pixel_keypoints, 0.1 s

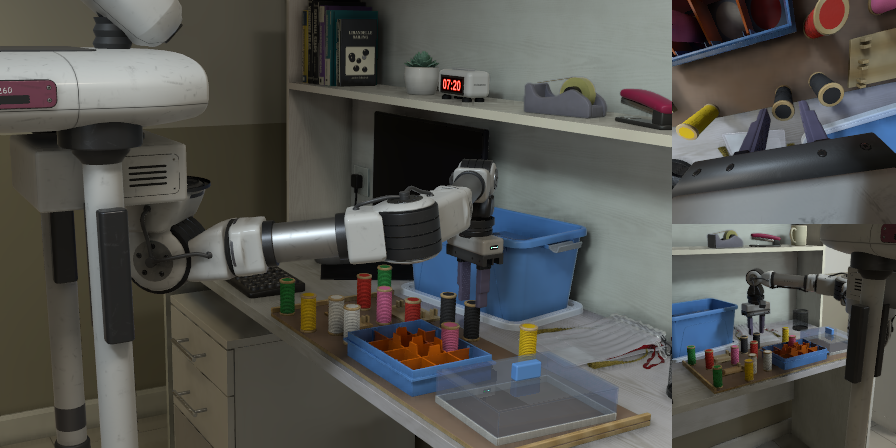R 253 135 1671, 0 98 21, -48 -19 86, 41. Base. Camera 579, 1 -98 -22

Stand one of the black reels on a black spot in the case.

R637523502644623503626611500
